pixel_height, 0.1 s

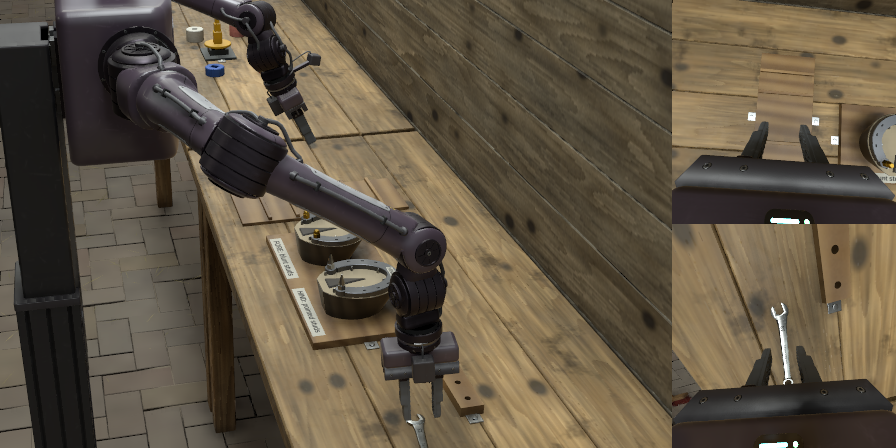R 146 965 1280, 8 100 -3, 99 -8 9, 34. L -50 859 2128, 41 90 10, 25 -1 -97, 44. Camera 1029, 1 45 89, 100 -2 0

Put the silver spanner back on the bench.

R418386102495500491500 L306133170
